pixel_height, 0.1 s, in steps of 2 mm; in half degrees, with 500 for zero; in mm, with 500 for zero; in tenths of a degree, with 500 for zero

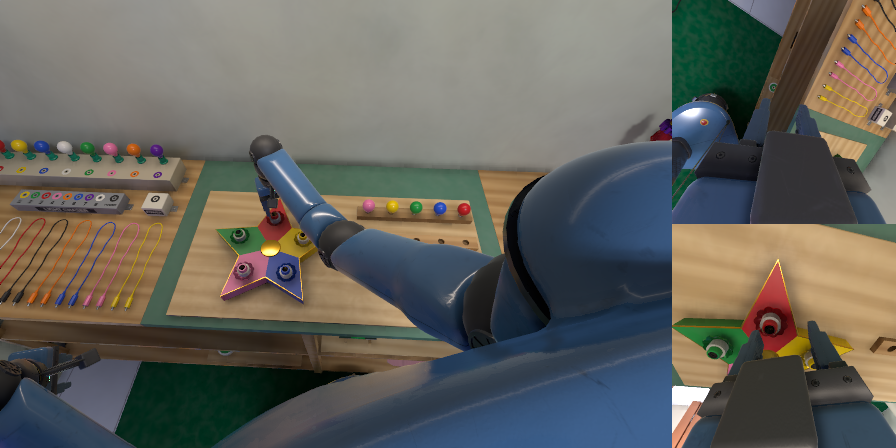R -166 732 553, 0 100 0, 95 0 30, 65. L -534 655 94, -33 91 23, -19 -31 93, 39. Base. Camera 1617, 0 83 56, 100 0 0

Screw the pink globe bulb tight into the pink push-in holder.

R294202449500475500513 L060372481 B499500500
